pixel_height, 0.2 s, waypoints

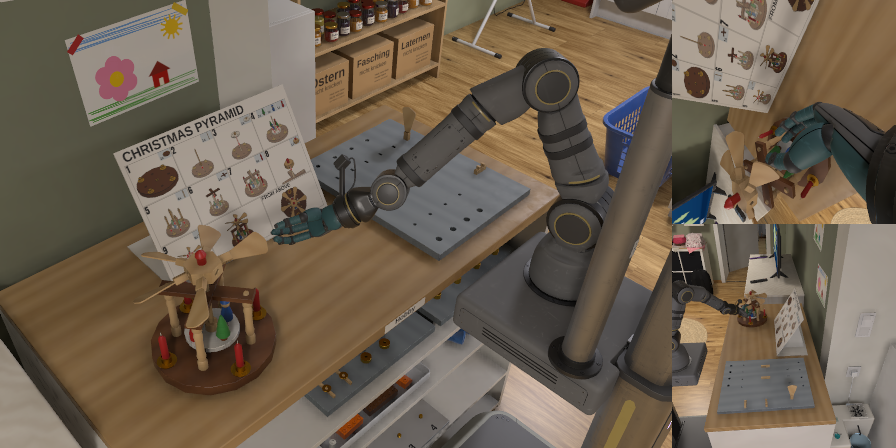R -93 780 942, -94 -1 -34, -16 90 41, 26, tips 13 20 105, 20 59 106, 5 59 105. Base. Camera 971, 1 63 78, 100 -1 0

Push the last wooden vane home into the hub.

R298209184511503484499t500502500i500498500m500499500 B500500500
